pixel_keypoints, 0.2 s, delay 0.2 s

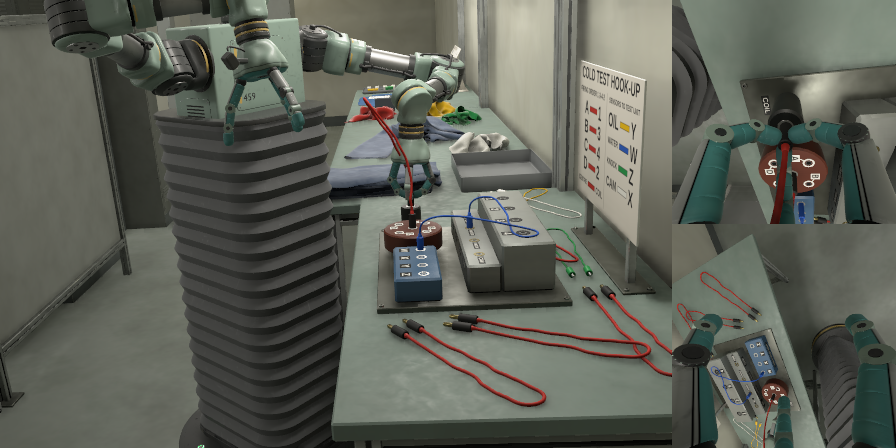R -107 -168 1229, 23 97 8, -54 6 84, 142, tips 0 -82 147, 71 41 147, -71 41 147. L 178 -61 1704, 1 96 27, 94 -10 33, 10, tips 0 14 131, 9 -6 131, -12 -7 132. Base. Camera 561, -8 -95 -29

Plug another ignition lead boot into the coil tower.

R422253500461342500417366500t500500500i500500500m500500500 L573387500577459499569461501t500484487i480512480m524513478 B500500500
